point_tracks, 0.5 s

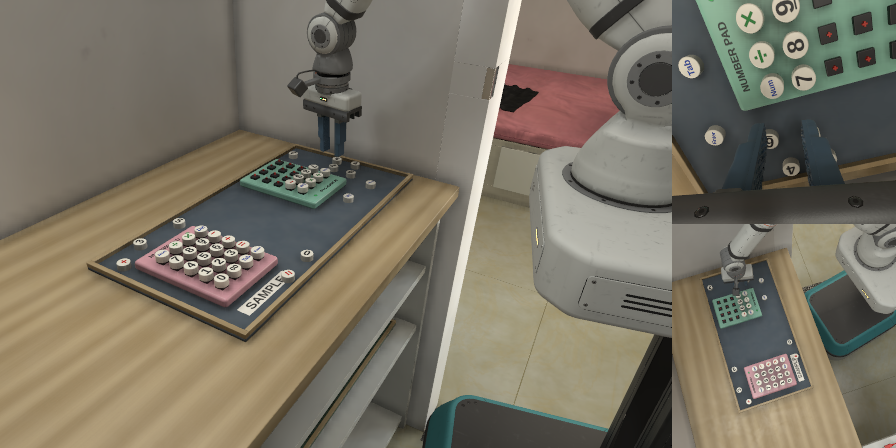R -8 -155 1050, 0 84 54, -76 -35 54, 27. Base. Camera 482, 4 -86 -51
0: (331.0, 87.9, 0.984)
1: (340.1, 149.4, 1.037)
2: (322.4, 143.0, 1.063)
base: (0.000, 0.000, 0.000)

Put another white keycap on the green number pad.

0: (356.1, 100.3, 1.046)
1: (365.7, 153.9, 1.115)
2: (342.7, 151.4, 1.123)
